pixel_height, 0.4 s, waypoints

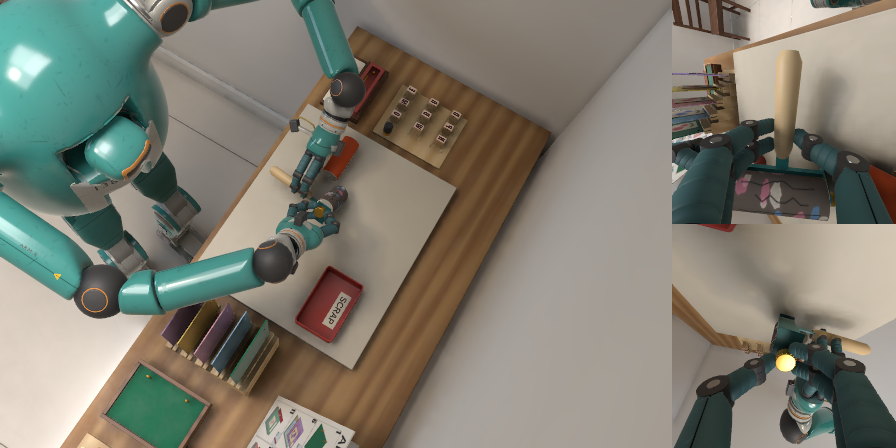R 60 1276 459, 37 68 64, -92 19 34, 13, tips 0 -16 144, 12 13 145, -12 15 145. L 26 1336 539, -36 67 -65, 35 74 57, 15, tips 0 17 145, 12 -16 146, -12 -16 146. Base. Camera 1412, 7 94 32, 100 -7 0

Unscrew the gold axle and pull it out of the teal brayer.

R318212135500500500514t500492501i500509501m500509501 L302187077500500500485t500473486i500523489m500523489
